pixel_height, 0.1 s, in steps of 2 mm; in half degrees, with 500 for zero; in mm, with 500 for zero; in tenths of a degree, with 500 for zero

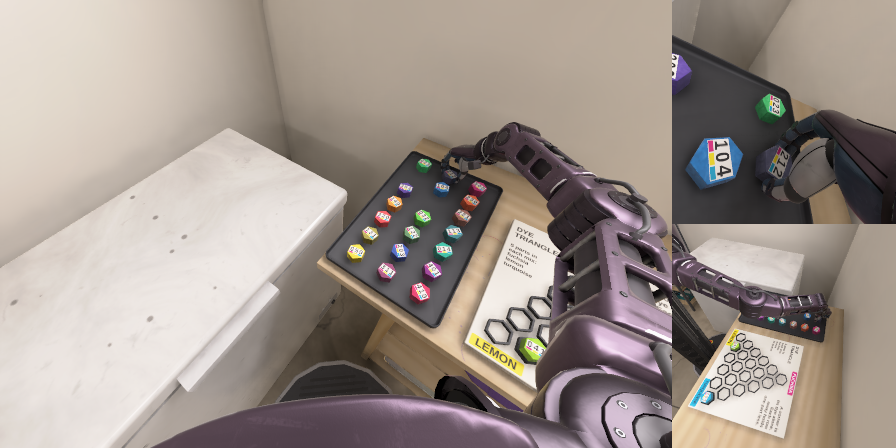R 327 510 530, 0 100 0, -38 0 93, 34, tips 13 16 105, 20 63 106, 5 63 105, -8 34 55, -18 33 50. Base. Camera 1384, 0 82 57, 100 0 0

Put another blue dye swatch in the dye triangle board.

R450173437500500500483t501512497i500492498m500494498r500500498l501500498
